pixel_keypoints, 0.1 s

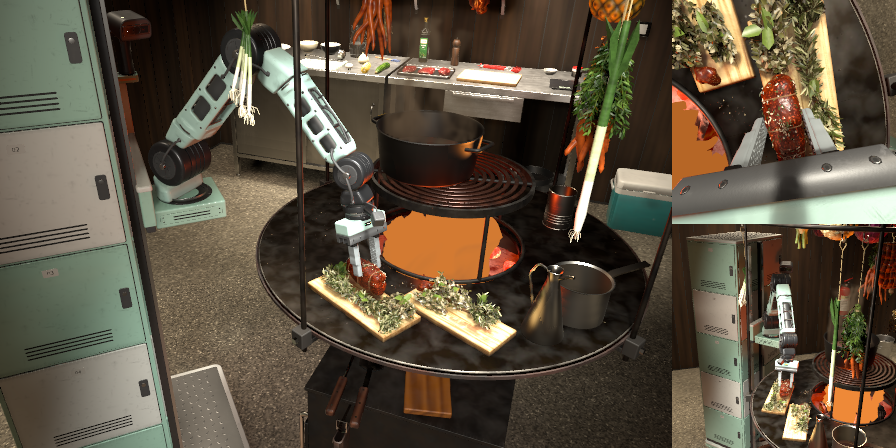R 70 96 1279, 15 94 30, -77 30 -57, 46. Camera 776, 1 -88 -48

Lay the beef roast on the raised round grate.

R525452479542522479523536481
